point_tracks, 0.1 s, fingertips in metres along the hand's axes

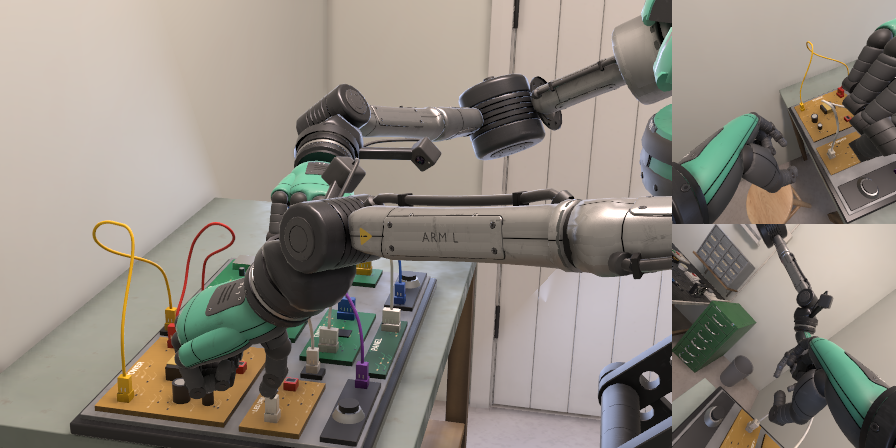R -17 64 909, -16 97 -16, 2 -16 -99, 26, tips 16 18 106, 16 75 108, 7 44 74, -10 41 65, -22 39 60. L -83 136 850, 7 76 64, 97 9 -22, 21, tips 15 -22 124, 15 -72 125, 6 -43 74, -10 -40 66, -21 -39 59. Base. Camera 514, 0 -95 -32
0: (337.3, 167.5, 0.929)
1: (316.9, 294.9, 0.932)
2: (317.0, 290.4, 0.886)
3 thumb: (0.016, 0.018, 0.106)
4 index: (0.016, 0.075, 0.108)
5 middle: (0.007, 0.044, 0.074)
6 ring: (-0.010, 0.041, 0.065)
7 little: (-0.022, 0.039, 0.060)
10: (217.6, 279.2, 0.773)
11: (260.8, 383.0, 0.846)
12: (216.3, 377.2, 0.855)
13 thumb: (0.015, -0.022, 0.124)
14 index: (0.015, -0.072, 0.125)
15 middle: (0.006, -0.043, 0.074)
16 ring: (-0.010, -0.040, 0.066)
17 little: (-0.021, -0.039, 0.059)
base: (0.000, 0.000, 0.000)

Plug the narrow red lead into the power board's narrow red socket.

0: (337.6, 165.0, 0.929)
1: (317.2, 292.5, 0.932)
2: (317.3, 287.8, 0.887)
3 thumb: (0.017, 0.018, 0.107)
6 ring: (-0.010, 0.040, 0.066)
7 little: (-0.021, 0.039, 0.059)
10: (217.6, 279.3, 0.773)
11: (260.7, 383.1, 0.846)
12: (216.3, 377.2, 0.855)
